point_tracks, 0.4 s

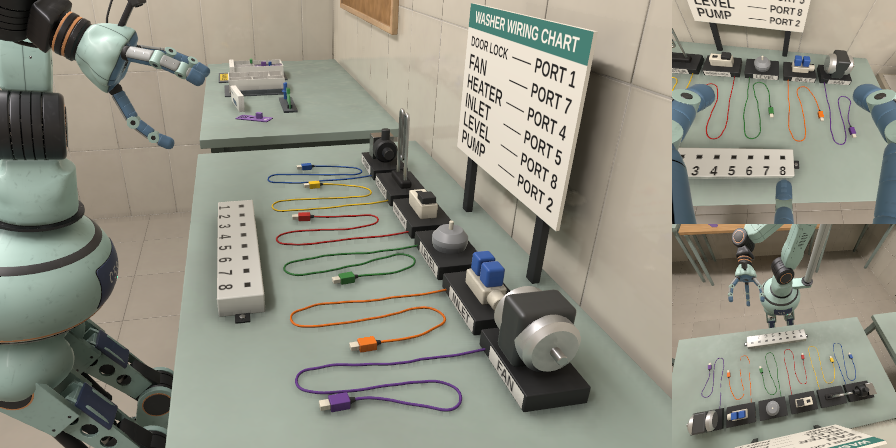R -215 -183 806, 86 42 29, -11 71 -70, 129, tips 0 -72 147, 63 36 147, -63 36 147. Base. Camera 536, 0 -90 -45
0: (103.5, 52.6, 0.771)
1: (199.7, 68.5, 0.858)
2: (168.9, 125.6, 0.754)
3: (0.000, -0.072, 0.147)
4: (0.063, 0.036, 0.147)
5: (-0.063, 0.036, 0.147)
base: (0.000, 0.000, 0.000)

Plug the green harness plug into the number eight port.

0: (163.7, 45.2, 0.825)
1: (238.3, 70.4, 0.922)
2: (231.6, 108.3, 0.830)
3: (0.000, -0.063, 0.146)
4: (0.049, 0.028, 0.147)
5: (-0.049, 0.028, 0.147)
